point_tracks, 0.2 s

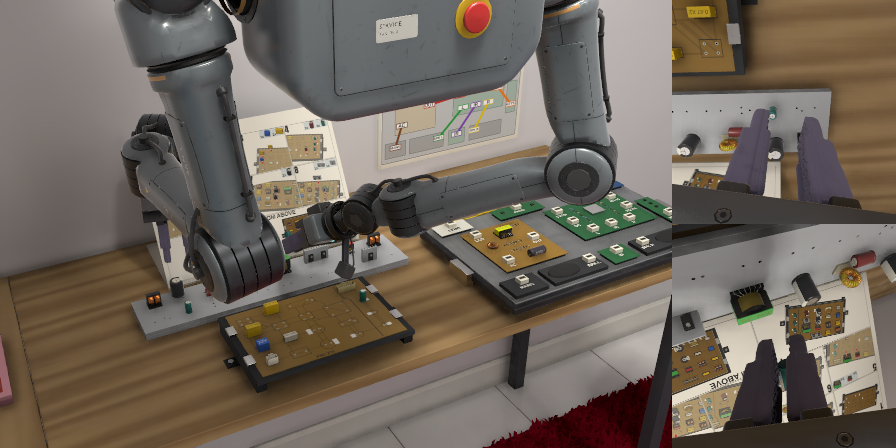R -80 39 1471, -64 31 71, -72 10 -69, 11. L -266 46 1317, 1 87 49, -97 13 -21, 25. Base. Camera 840, -2 -87 -49
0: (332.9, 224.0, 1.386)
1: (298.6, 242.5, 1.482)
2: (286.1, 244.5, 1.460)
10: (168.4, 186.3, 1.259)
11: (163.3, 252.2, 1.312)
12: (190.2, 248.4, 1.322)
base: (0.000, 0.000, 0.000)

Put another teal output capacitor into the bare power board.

0: (336.0, 238.4, 1.368)
1: (291.3, 232.3, 1.454)
2: (283.7, 235.3, 1.440)
10: (192.5, 174.8, 1.278)
11: (187.2, 239.5, 1.334)
12: (213.6, 237.1, 1.339)
